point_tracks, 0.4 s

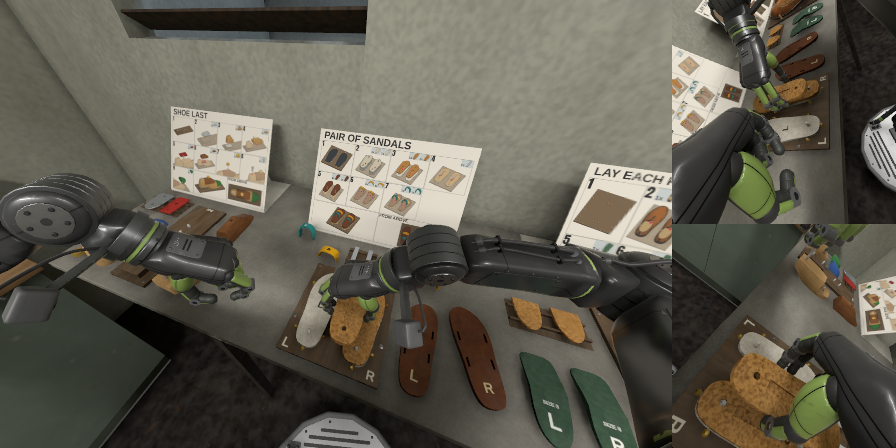R 25 170 440, -1 74 68, -95 -22 23, 57, tips 15 10 125, 24 81 125, 6 82 125, -10 43 56, -22 42 51. L -182 125 372, 1 74 67, -99 12 -12, 9, tips 18 -30 106, 18 -64 108, 6 -43 74, -10 -40 66, -22 -39 59. Base. Head 4 42. Camera 1398, 0 -74 -68
0: (350.9, 274.4, 0.359)
1: (366.7, 316.0, 0.431)
2: (329.2, 303.8, 0.449)
3: (0.015, 0.010, 0.125)
4: (0.024, 0.081, 0.125)
5: (0.006, 0.082, 0.125)
6: (-0.010, 0.043, 0.056)
7: (-0.022, 0.042, 0.051)
10: (194.1, 250.9, 0.291)
11: (216.2, 299.9, 0.370)
12: (234.3, 297.1, 0.374)
13: (0.018, -0.030, 0.106)
14: (0.018, -0.064, 0.108)
15: (0.006, -0.043, 0.074)
16: (-0.010, -0.040, 0.066)
17: (-0.022, -0.039, 0.059)
base: (0.000, 0.000, 0.000)
head: (0.076, 0.741)

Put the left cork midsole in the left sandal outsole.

0: (311.3, 272.8, 0.382)
1: (328.5, 311.7, 0.456)
2: (300.9, 301.8, 0.471)
3: (0.015, 0.021, 0.124)
4: (0.023, 0.077, 0.125)
5: (0.006, 0.075, 0.124)
6: (-0.010, 0.042, 0.056)
7: (-0.021, 0.042, 0.051)
10: (193.5, 250.9, 0.292)
11: (215.9, 299.9, 0.371)
12: (233.9, 297.1, 0.374)
13: (0.018, -0.030, 0.107)
15: (0.006, -0.043, 0.075)
16: (-0.010, -0.040, 0.065)
17: (-0.021, -0.039, 0.059)
